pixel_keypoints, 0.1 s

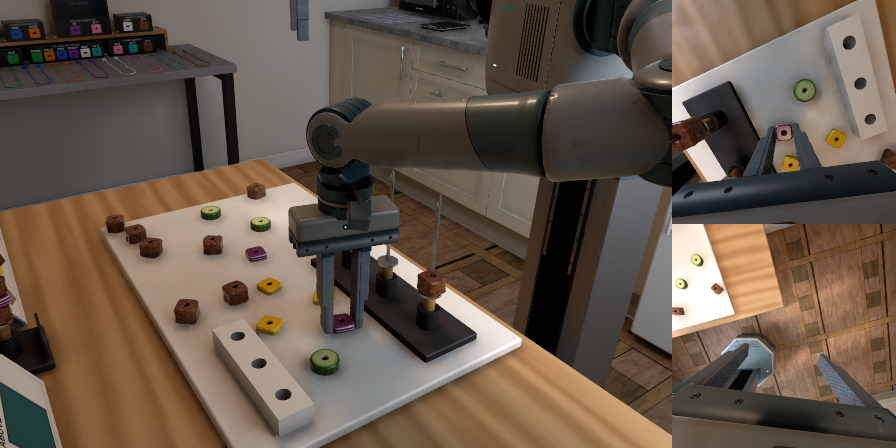R -82 -433 1285, -1 89 46, -17 -45 88, 128. L 8 127 773, -1 89 45, -95 13 -29, 30. Base. Camera 496, 1 -89 -46

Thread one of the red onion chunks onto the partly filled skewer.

R461132500 L511485476493612478526602478 B500500500
